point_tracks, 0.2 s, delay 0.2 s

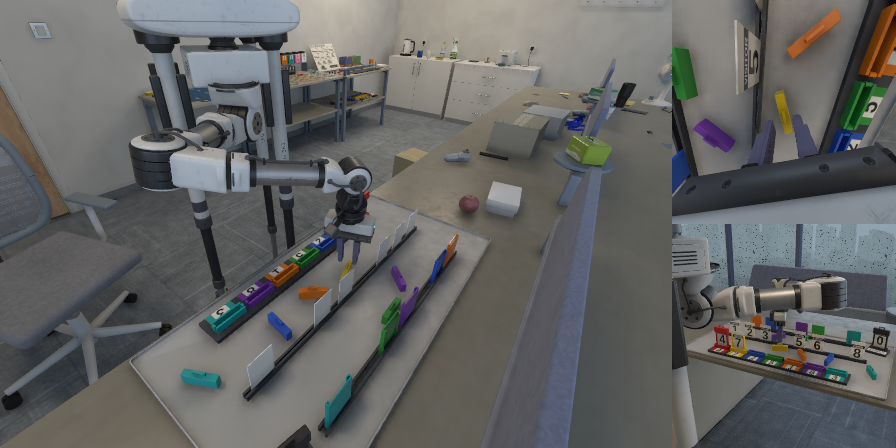R 30 83 768, -3 82 57, -96 -18 22, 26. Base. Camera 567, 2 -83 -56
0: (349.4, 216.1, 0.699)
1: (355.7, 258.1, 0.763)
2: (338.1, 254.3, 0.773)
base: (0.000, 0.000, 0.000)

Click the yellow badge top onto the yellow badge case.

0: (349.2, 217.4, 0.703)
1: (355.6, 259.2, 0.766)
2: (338.0, 255.5, 0.776)
